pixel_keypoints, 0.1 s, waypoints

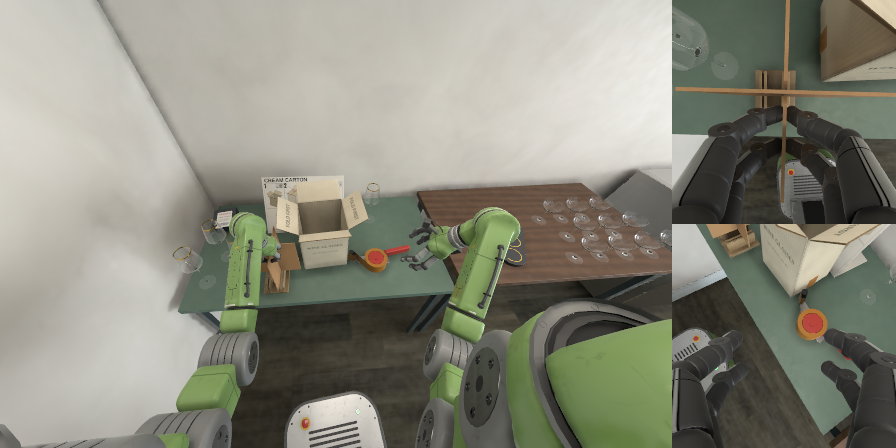R 248 85 723, -46 31 83, 44 -73 52, 78, tips 18 -47 147, 18 47 147, -18 47 147, -18 -47 147. L -246 119 838, -2 43 90, 100 -6 5, 0, tips 18 7 146, 18 -6 146, -18 -6 146, -18 7 146. Base. Head -10 48. Camera 952, 0 -67 -74

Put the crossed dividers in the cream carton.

R608498510570533497581499511t500500500i500500500m500500500r500500500 L413503418427526429421526429t500487494i500520490m500518491r500482492
